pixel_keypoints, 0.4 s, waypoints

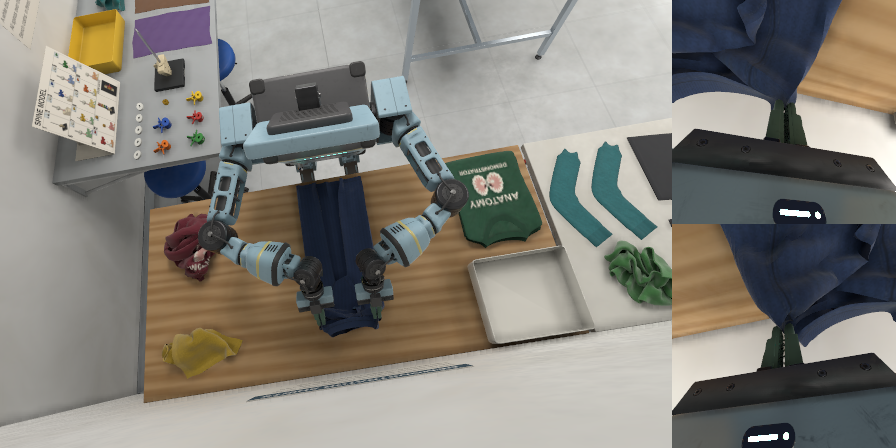R -49 315 1112, 16 84 52, 98 -18 -2, 4. L 132 290 1102, 15 84 52, 99 -16 -3, 4. Base. Camera 1270, -9 -32 -94

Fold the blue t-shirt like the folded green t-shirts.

R472567486475615477485612477 L532555484541601475531603476 B500500500
